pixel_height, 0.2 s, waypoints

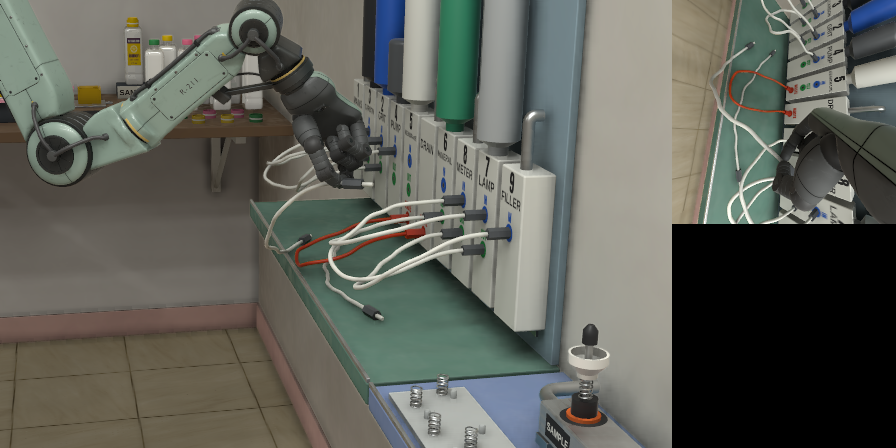R 17 374 1576, 34 83 -44, 51 23 83, 0, tips 23 44 129, 26 63 131, 8 54 76, -13 52 68. Camera 552, 0 26 96, 100 -2 0

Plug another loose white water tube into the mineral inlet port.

R359187172497474504501t501509495i501492495m500500500r500500500
